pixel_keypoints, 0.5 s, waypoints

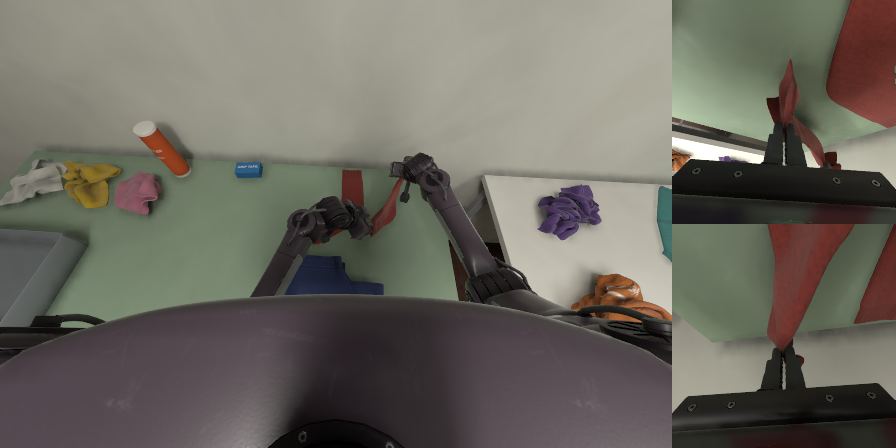R 242 -188 825, 8 -16 98, -99 -12 6, 4. L 102 -1 724, 54 12 83, -45 -79 41, 3. Base. Head 0 62. Camera 743, 0 -47 -88

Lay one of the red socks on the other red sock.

R550416440548420449538419449 L486503415508506427510510432 B500500500
